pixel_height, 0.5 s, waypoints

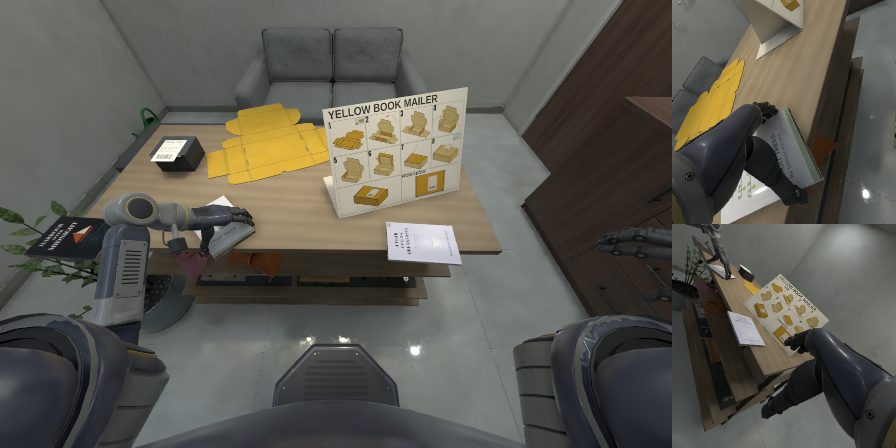R 530 379 165, -30 91 30, -64 -42 64, 96, tips 15 -12 123, 21 106 124, 4 106 125, -13 107 122, -28 104 102. L -305 547 341, 0 100 1, -72 0 -69, 96, tips 15 21 117, 21 -118 116, 3 -118 117, -13 -117 115, -28 -110 98. Base. Head 0 54. Camera 552, 0 81 58, 100 0 0

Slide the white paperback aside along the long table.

R629271173 L263242003499436500500t501485505i500511504m501504502r500503501l500500500 B500500500
